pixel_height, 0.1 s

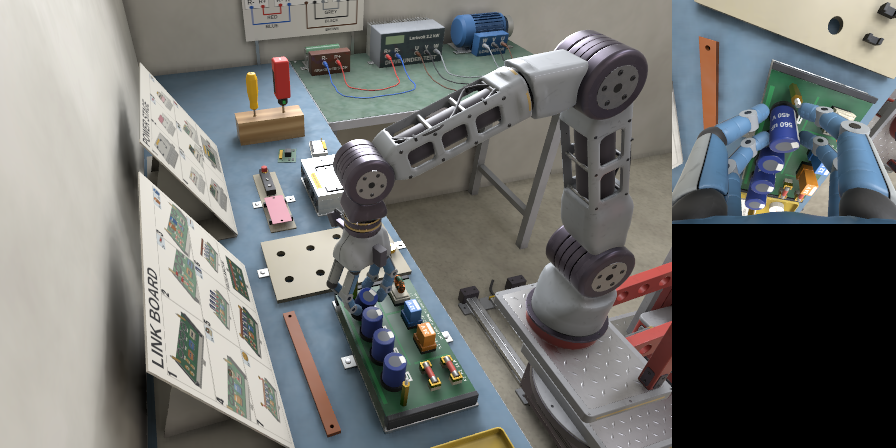R 46 651 624, 2 100 -3, 80 0 59, 31, tips 19 -24 147, 18 24 146, -18 24 146, -18 -24 147. Base. Camera 715, 0 62 79, 100 0 0

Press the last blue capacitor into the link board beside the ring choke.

R361294064500500500501t500500500i500500500m500500500r500500499
